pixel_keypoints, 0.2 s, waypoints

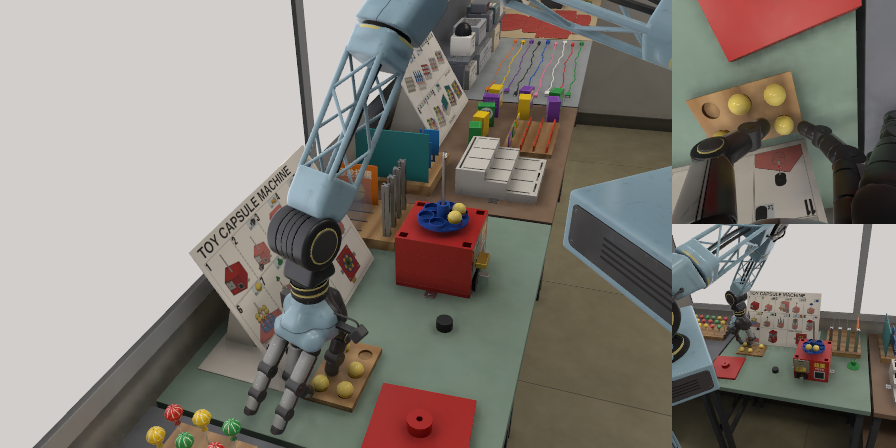R -28 255 1027, 7 85 52, -65 43 -62, 36, tips 0 -30 176, 30 125 157, 0 28 178, -30 125 157. Camera 785, -7 -85 -52

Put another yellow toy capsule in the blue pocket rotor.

R477644500492712499472738502t500504500i500499500m500496500r500500500
